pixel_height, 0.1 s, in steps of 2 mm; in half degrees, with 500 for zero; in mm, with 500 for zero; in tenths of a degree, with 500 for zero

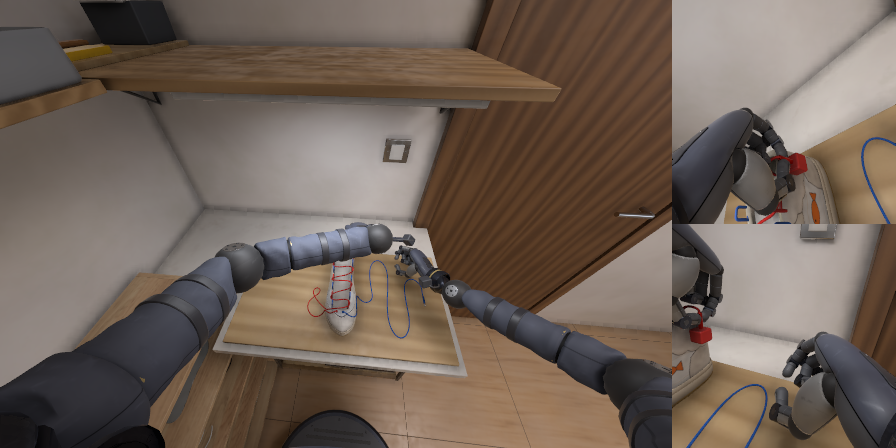R 204 637 460, -58 72 38, 8 -41 91, 5, tips 18 32 107, 18 62 108, 7 43 74, -10 40 66, -22 39 60. L 70 582 485, -19 98 10, 8 12 -99, 0, tips 17 -37 105, 19 -53 107, 7 -44 63, -10 -43 57, -22 -41 51. Base. Camera 1561, 0 70 71, 100 0 0

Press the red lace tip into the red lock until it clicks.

R395262462500493496501t500499500i500500500m500500500r500500500l500500500 L355246487499500500500t500501500m500500500r500500500l500500500 B500500500
